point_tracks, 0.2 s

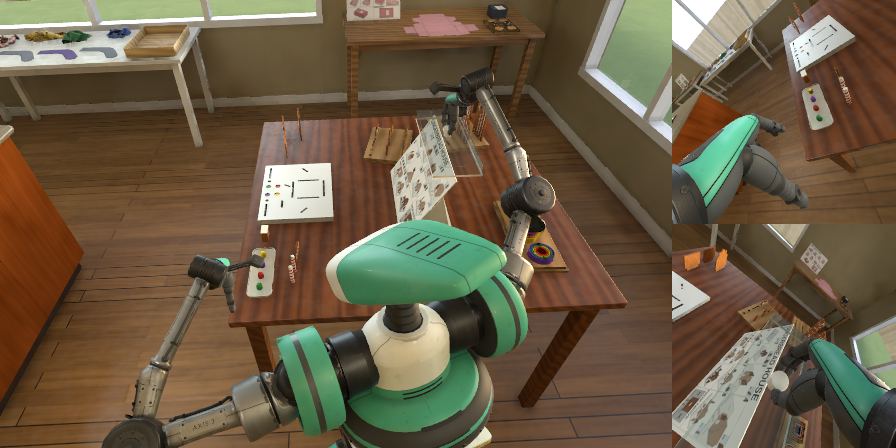R 349 -298 1267, 2 73 68, -2 -68 73, 24, tips 16 27 124, 24 66 126, 6 65 125, -10 43 56, -22 42 51. L -275 170 1057, 3 73 68, 31 64 -70, 96, tips 16 11 123, 23 -102 125, 6 -105 125, -10 -40 66, -21 -39 60. Base. Camera 1033, -3 -73 -68
0: (455.4, 89.4, 1.185)
1: (449.8, 130.1, 1.251)
2: (446.7, 122.8, 1.283)
3: (0.016, 0.027, 0.124)
4: (0.024, 0.066, 0.126)
5: (0.006, 0.065, 0.125)
6: (-0.010, 0.043, 0.056)
7: (-0.022, 0.042, 0.051)
10: (217.3, 257.6, 0.975)
11: (230.8, 306.9, 1.016)
12: (225.1, 272.9, 1.098)
13: (0.016, 0.011, 0.123)
14: (0.023, -0.102, 0.125)
15: (0.006, -0.105, 0.125)
16: (-0.010, -0.040, 0.066)
17: (-0.021, -0.039, 0.060)
base: (0.000, 0.000, 0.000)

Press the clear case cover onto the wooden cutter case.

0: (469.6, 90.6, 1.176)
1: (462.6, 130.4, 1.247)
2: (460.3, 125.4, 1.268)
3: (0.017, 0.042, 0.120)
4: (0.022, 0.057, 0.123)
5: (0.006, 0.058, 0.123)
6: (-0.011, 0.043, 0.056)
7: (-0.021, 0.042, 0.051)
10: (217.2, 257.9, 0.975)
11: (230.7, 307.2, 1.016)
12: (225.0, 273.2, 1.097)
14: (0.024, -0.103, 0.125)
16: (-0.010, -0.040, 0.065)
17: (-0.021, -0.039, 0.059)
